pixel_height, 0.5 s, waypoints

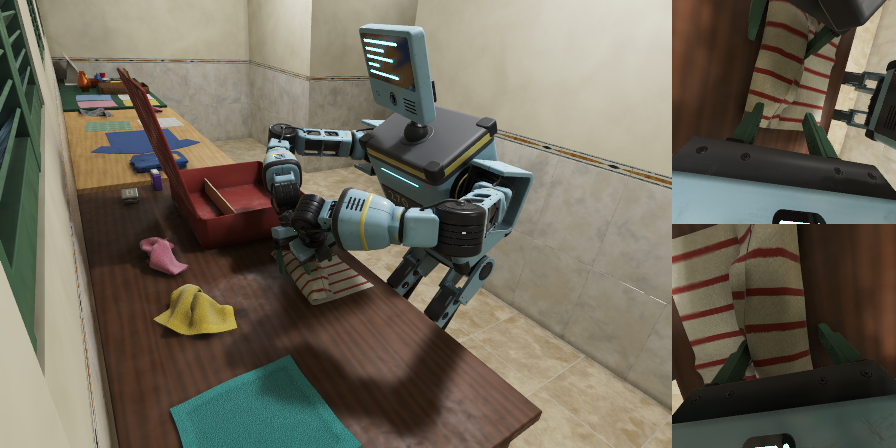R -71 633 976, 19 94 -28, -84 1 -54, 91. L -12 557 873, 10 88 46, 79 -35 50, 55. Base. Camera 654, 3 45 89, 100 -6 0

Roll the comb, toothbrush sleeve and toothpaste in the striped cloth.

R297264022500500500494 L317262097
